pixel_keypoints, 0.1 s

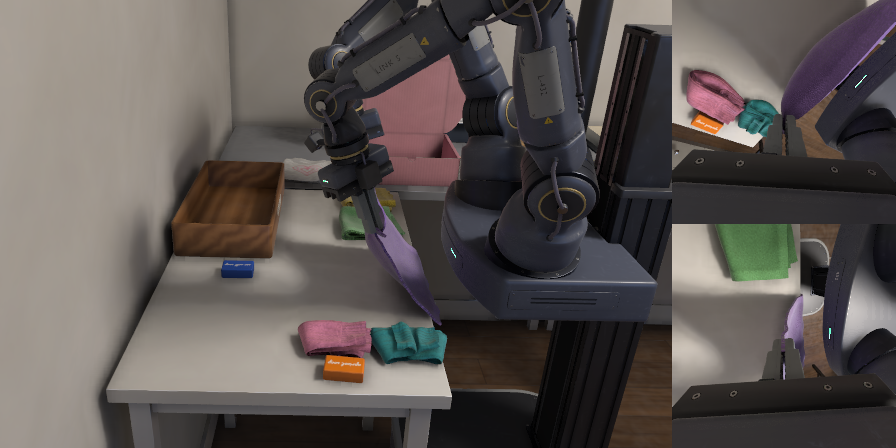R 60 -92 1205, 31 89 33, 95 -29 -10, 3. L 60 0 1021, 30 87 40, 78 -47 42, 4. Base. Camera 1371, 3 -91 -42

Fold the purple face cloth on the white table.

R497342501506433501520427501 L497400500524494502510506499
